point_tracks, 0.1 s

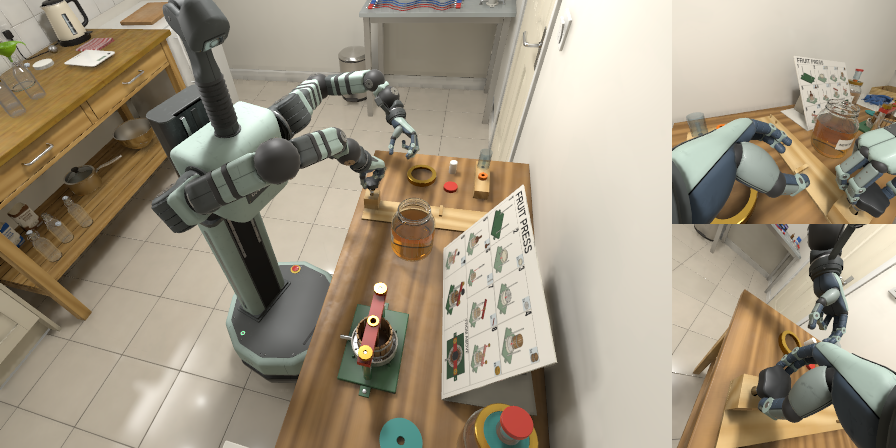R 110 -132 1172, 9 67 74, 73 -55 40, 41, tips 13 12 104, 20 66 106, 5 66 105, -8 34 49. L 199 -220 1182, -31 95 -5, -89 -27 37, 41, tips 13 -12 105, 20 -66 105, 5 -66 105, -8 -34 55. Base. Camera 894, -10 -67 -74
0: (369.6, 148.8, 1.083)
1: (363.5, 185.4, 1.159)
2: (377.4, 175.4, 1.184)
3: (0.013, 0.012, 0.104)
4: (0.020, 0.066, 0.106)
5: (0.005, 0.066, 0.105)
6: (-0.008, 0.034, 0.049)
10: (410.7, 116.0, 1.188)
11: (389.9, 150.2, 1.194)
12: (408.6, 154.2, 1.171)
13: (0.013, -0.012, 0.105)
14: (0.020, -0.066, 0.105)
15: (0.005, -0.066, 0.105)
16: (-0.008, -0.034, 0.055)
base: (0.000, 0.000, 0.000)

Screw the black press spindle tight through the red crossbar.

0: (368.8, 140.3, 1.048)
1: (364.2, 177.3, 1.128)
2: (375.2, 169.7, 1.146)
3: (0.015, 0.034, 0.100)
4: (0.019, 0.054, 0.104)
5: (0.005, 0.055, 0.102)
6: (-0.008, 0.035, 0.048)
10: (410.6, 116.0, 1.188)
11: (389.8, 150.2, 1.194)
12: (408.5, 154.1, 1.171)
14: (0.020, -0.067, 0.105)
15: (0.005, -0.067, 0.105)
